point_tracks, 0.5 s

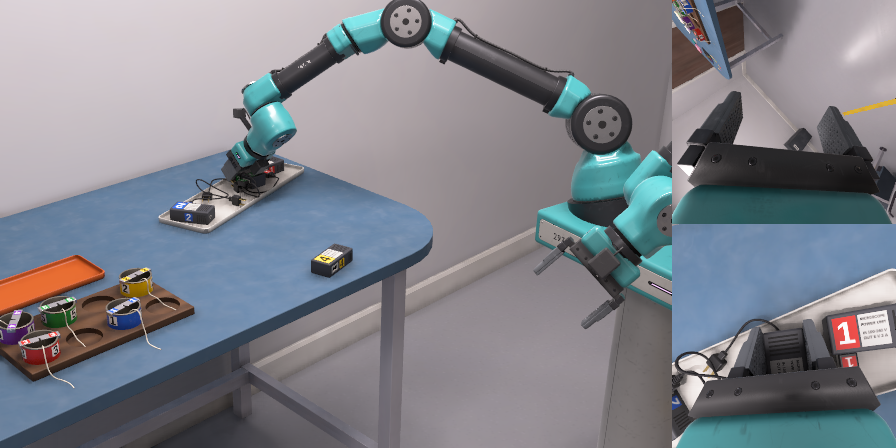R -236 -129 2291, -52 48 71, 68 -28 68, 45. L 345 104 1443, -71 66 25, 64 75 -16, 94. Camera 875, 0 -91 -41
0: (259.2, 141.9, 2.206)
1: (225.8, 172.3, 2.269)
2: (246.1, 165.7, 2.313)
10: (627.6, 240.4, 1.414)
11: (590.5, 321.7, 1.434)
12: (539.1, 263.7, 1.452)

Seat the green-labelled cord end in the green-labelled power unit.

0: (252.8, 150.8, 2.190)
1: (221.0, 180.2, 2.258)
2: (238.4, 174.2, 2.295)
10: (627.3, 240.4, 1.414)
11: (590.2, 321.8, 1.434)
12: (538.8, 263.7, 1.452)
